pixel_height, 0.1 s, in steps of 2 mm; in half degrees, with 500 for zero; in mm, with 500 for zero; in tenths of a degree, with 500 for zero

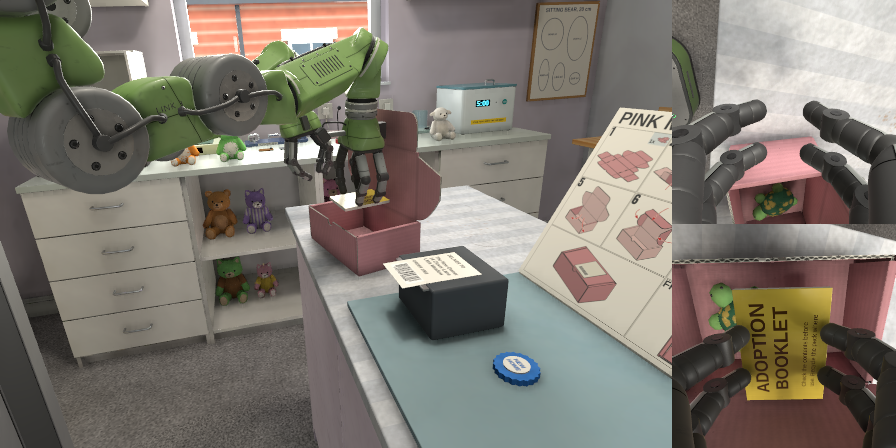R 35 237 806, -5 100 8, -44 -10 89, 50, tips 19 -32 147, 18 34 147, -18 34 147, -18 -35 147. L -66 233 988, 22 98 0, 88 -20 43, 26, tips 19 21 147, 18 -21 147, -18 -21 147, -18 21 147. Base. Camera 1208, -2 35 94, 100 5 0

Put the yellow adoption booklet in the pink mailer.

R352197475501500500486t500513497i500480496m500480496r500519496 L313170488t500500500i500500500m500500501r500500500 B500500500
